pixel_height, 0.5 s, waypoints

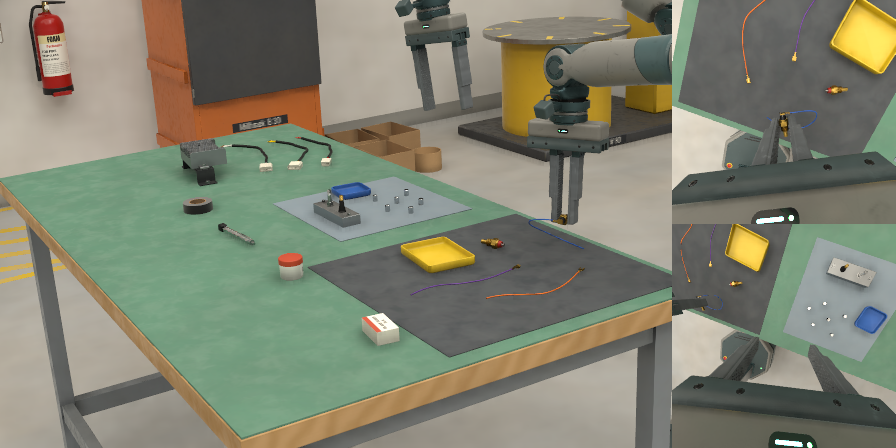R 185 438 1981, 11 99 -10, -63 15 76, 92. L 356 593 1720, -6 99 -8, -84 0 54, 18. Camera 652, -2 32 95, 100 7 0

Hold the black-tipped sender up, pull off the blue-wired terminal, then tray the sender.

R469096240478487480426 L561185110482565520482
